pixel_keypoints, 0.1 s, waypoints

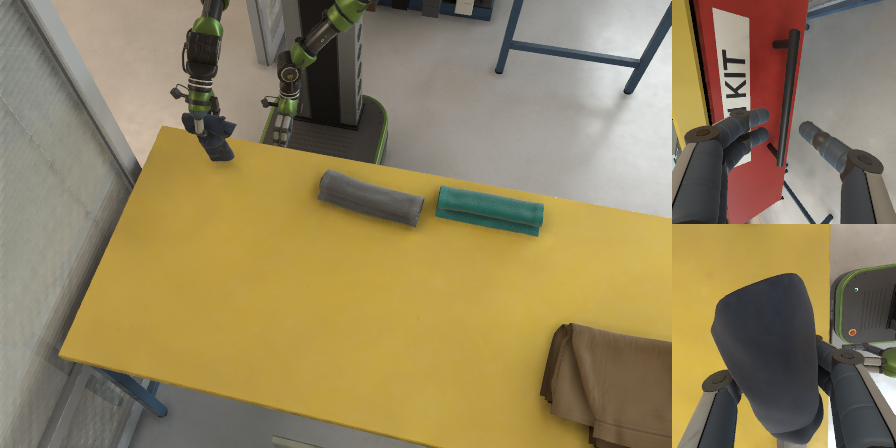R -342 -252 1729, 1 54 84, 28 -81 52, 2, tips 0 -9 144, 12 10 146, -12 11 146. L -164 -245 1972, -17 98 13, 16 -11 98, 30, tips 0 24 146, 12 -23 146, -12 -23 147. Base. Camera 2328, -3 -47 -88

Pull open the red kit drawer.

R365312500372362501374356499t500502499i500499499m500499500 L452326500448385501444384501t500499499i500501500m500501499 B499500500
